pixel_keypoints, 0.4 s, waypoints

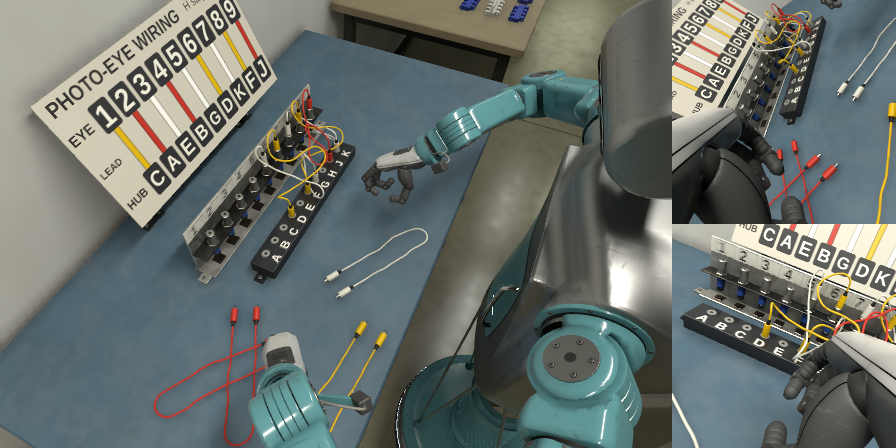R 104 -54 1035, -18 83 53, -88 -37 29, 14, tips 17 26 106, 17 67 108, 6 44 74. L -68 234 719, 0 60 80, 32 76 -57, 14, tips 17 -27 106, 17 -67 107, 6 -43 74. Base. Camera 909, 0 -60 -80

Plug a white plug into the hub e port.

R534491505512559495504547498t500500500i500499500m500500499 L448682500458745498452709502t500500500i500500500m500500500 B500500500
